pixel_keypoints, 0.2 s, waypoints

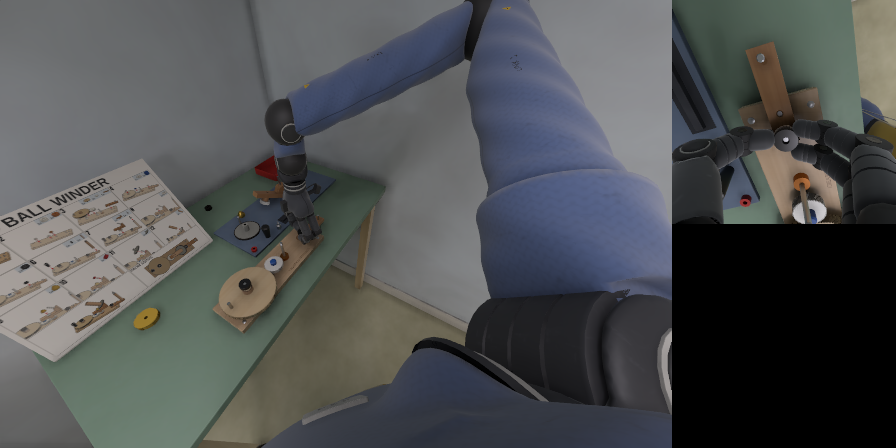R -111 31 733, 0 72 70, 64 54 -55, 19, tips 0 -22 158, 15 19 160, -15 20 159. Base. Camera 576, 0 -71 -70

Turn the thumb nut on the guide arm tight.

R461469500465509497466516503t500506497i500494498m500495498 B500500500
